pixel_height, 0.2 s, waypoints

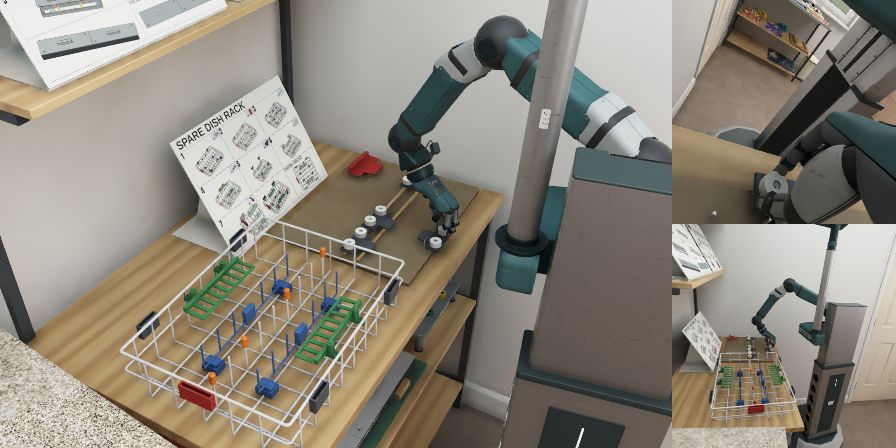R 256 959 1313, 10 99 6, 58 -1 -82, 9, tips 18 29 124, 18 63 125, 6 45 62. Base. Camera 998, 0 58 81, 100 0 0

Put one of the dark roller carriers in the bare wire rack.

R441229033500500500491t502527490i502472488m500500500 B500500500
